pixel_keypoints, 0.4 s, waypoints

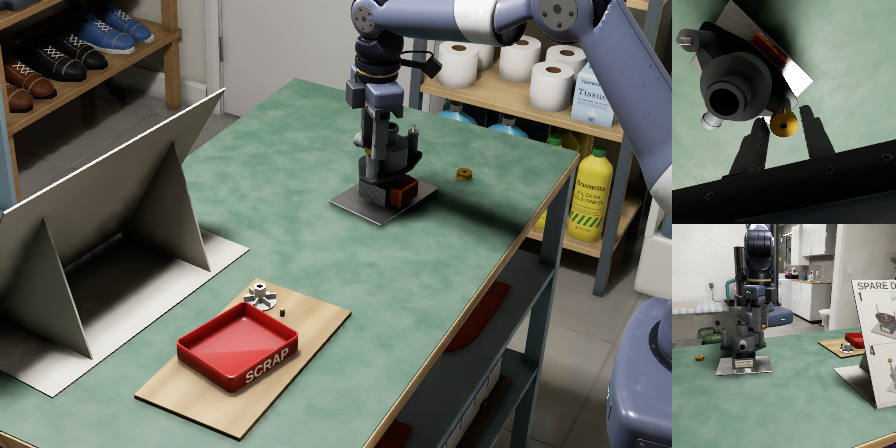R 59 -124 1769, -3 84 54, 33 52 -79, 35. Camera 969, 3 -84 -54

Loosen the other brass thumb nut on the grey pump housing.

R540279500537377492534386508
